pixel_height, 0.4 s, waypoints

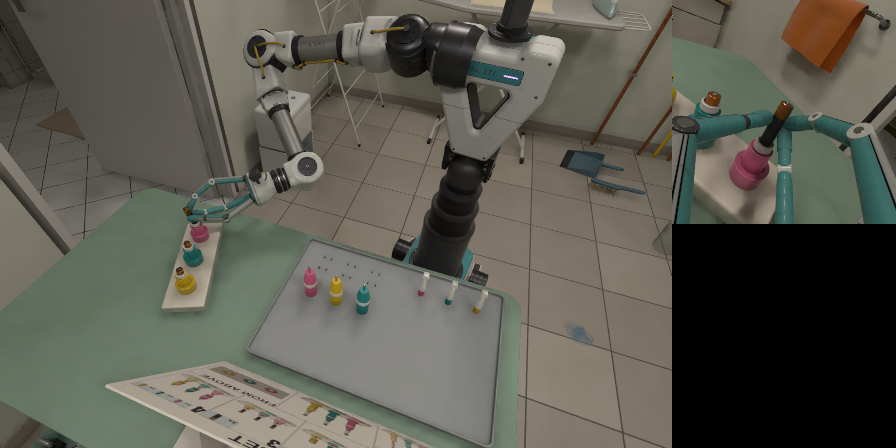R -334 603 617, -92 15 -35, -36 2 93, 7, tips 0 -19 199, 5 3 199, -4 3 199. Base. Camera 704, 1 72 69, 100 -1 0

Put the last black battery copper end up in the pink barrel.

R192212096497500508496t500508498i491494496m511493495 B500500500
